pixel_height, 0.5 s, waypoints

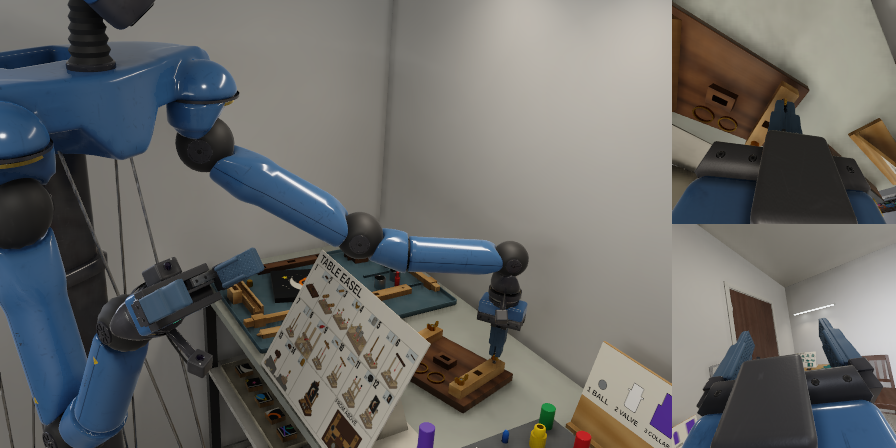R -118 363 681, 62 -59 -51, -64 0 -77, 94. L 384 861 1321, -1 100 0, 89 1 -45, 3. Base. Camera 943, 1 40 92, 100 -3 0

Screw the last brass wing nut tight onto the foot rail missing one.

R216277581 L495351073500500500497 B500500500
